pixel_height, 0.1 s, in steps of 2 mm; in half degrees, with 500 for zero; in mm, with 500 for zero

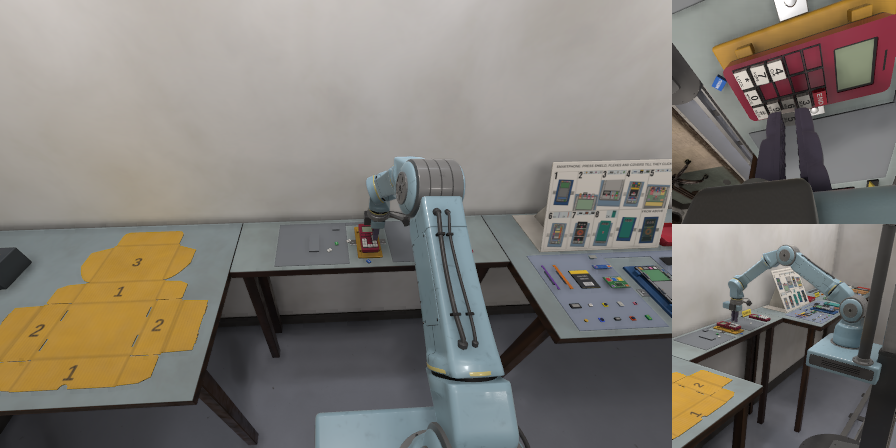R 132 674 671, 0 100 0, 3 0 100, 9. Camera 1536, 0 68 73, 100 0 0

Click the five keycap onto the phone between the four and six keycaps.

R369235430500493500498
